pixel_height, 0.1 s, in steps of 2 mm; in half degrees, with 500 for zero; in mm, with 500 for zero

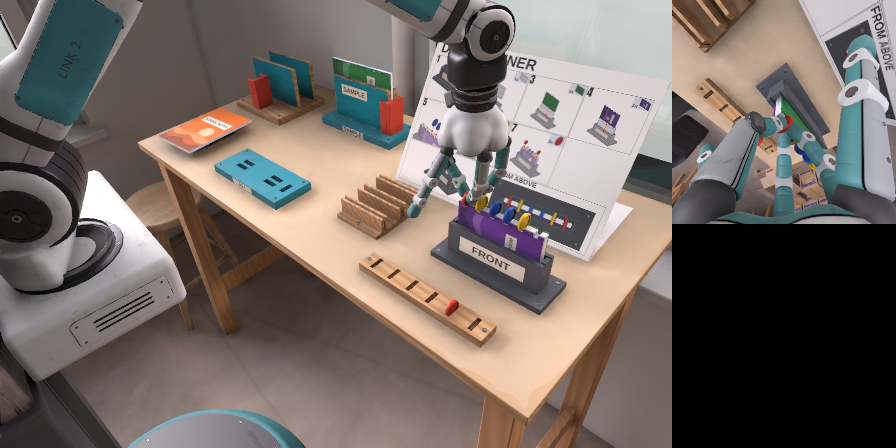R 169 459 644, 2 100 -2, 69 -2 -73, 2, tips 0 -8 145, 100 -32 140, 6 8 145, -5 7 147, -100 -32 140. Camera 1395, -6 61 79, 99 10 0

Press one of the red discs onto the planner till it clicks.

R467194465500500500507t500522484i500500500m489483487r513481484l500500500
